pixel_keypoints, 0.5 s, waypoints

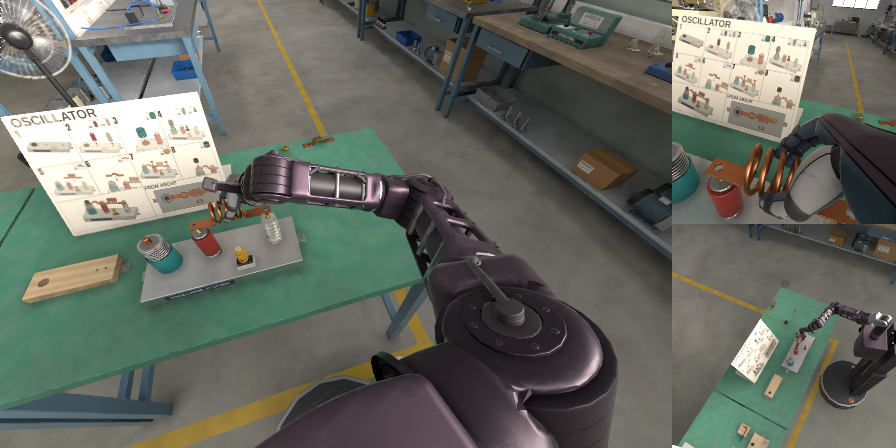R -230 -31 526, -56 63 54, -28 -76 59, 35, tips 12 15 104, 20 62 105, 5 62 106, -8 36 47, -18 35 43. Base. Head -32 52. Camera 1402, 0 -61 -79

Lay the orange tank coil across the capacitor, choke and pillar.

R411418517392491525392471509t503524494i498488498m500486495r500500500l500500500 B500500500
